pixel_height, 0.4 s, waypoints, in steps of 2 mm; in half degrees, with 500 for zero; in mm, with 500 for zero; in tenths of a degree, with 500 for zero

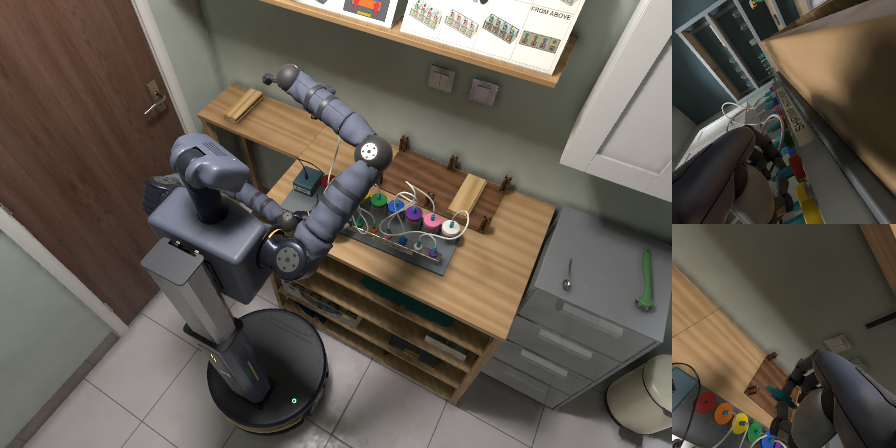R -67 915 1067, 18 98 -10, 50 0 87, 2, tips 18 34 106, 19 57 107, 7 45 62, -10 43 56, -22 42 50. L 7 1265 954, 66 16 73, -74 1 67, 0, tips 14 -37 105, 18 -58 109, 7 -45 63, -10 -43 56, -22 -42 51. Base. Camera 2204, -2 81 58, 100 3 0

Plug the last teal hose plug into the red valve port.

R322114644500500500499t502515493i504482486m500499501r500500500l500500500 L346212470500500500508t503508502i499493499m500501511r500502507l501502507 B500500500
